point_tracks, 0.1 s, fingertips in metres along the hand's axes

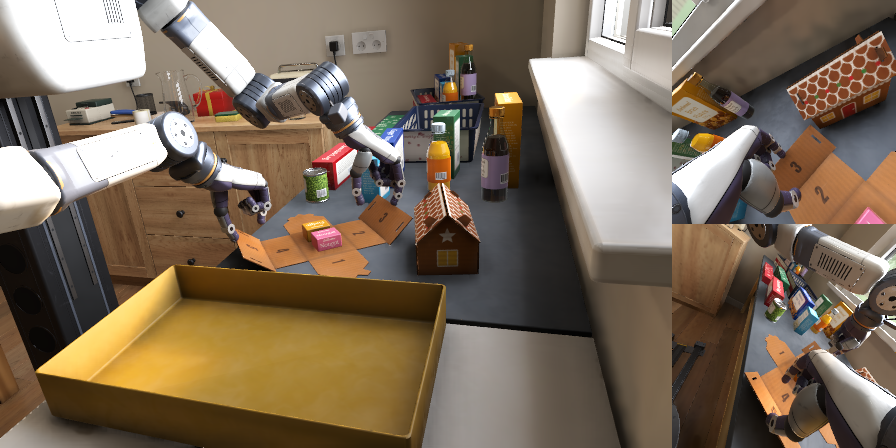R -154 3 861, 17 87 47, 63 -46 62, 30, tips 15 15 124, 15 77 125, 7 44 75, -10 40 66, -22 40 59. L 76 -48 919, -3 93 37, -100 0 -9, 30, tips 15 -17 124, 14 -80 126, 6 -44 74, -10 -40 66, -22 -39 59. Base. Camera 369, -9 -92 -38
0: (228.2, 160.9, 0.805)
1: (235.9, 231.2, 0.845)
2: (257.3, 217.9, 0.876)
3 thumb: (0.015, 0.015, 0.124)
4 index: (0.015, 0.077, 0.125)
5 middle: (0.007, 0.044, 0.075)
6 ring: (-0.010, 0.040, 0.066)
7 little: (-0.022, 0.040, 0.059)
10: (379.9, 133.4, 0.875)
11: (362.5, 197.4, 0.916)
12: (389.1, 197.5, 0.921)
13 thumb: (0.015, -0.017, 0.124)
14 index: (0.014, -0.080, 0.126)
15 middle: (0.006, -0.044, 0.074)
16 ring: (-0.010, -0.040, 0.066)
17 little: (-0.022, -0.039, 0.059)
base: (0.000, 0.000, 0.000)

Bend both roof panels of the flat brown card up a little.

0: (225.8, 157.2, 0.800)
1: (237.8, 225.9, 0.846)
2: (252.7, 216.5, 0.868)
3 thumb: (0.010, 0.030, 0.122)
7 little: (-0.021, 0.040, 0.059)
10: (381.3, 131.5, 0.874)
11: (365.1, 195.4, 0.916)
12: (387.2, 195.8, 0.920)
13 thumb: (0.014, -0.017, 0.125)
14 index: (0.017, -0.064, 0.124)
17 little: (-0.021, -0.039, 0.059)
